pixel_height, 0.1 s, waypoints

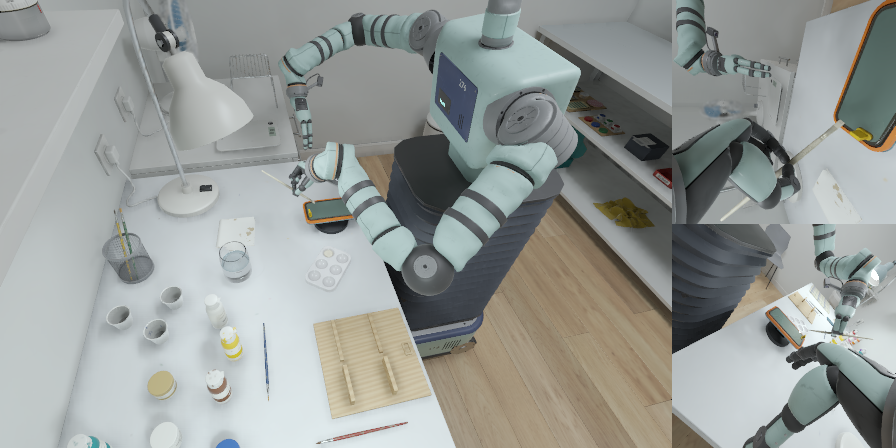R -71 630 947, 0 100 0, 22 0 -98, 81, tips 13 -16 101, 18 94 102, 3 95 103. L -90 615 683, -57 81 -13, 22 0 -97, 0, tips 15 -30 91, 16 -44 92, 5 -38 54. Base. Camera 756, 3 73 68, 100 -4 0

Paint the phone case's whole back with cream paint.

R305135126499500500500t500500500i500501500m500500500 L290189137501500500501t500497499i500504497m500500500 B500500500
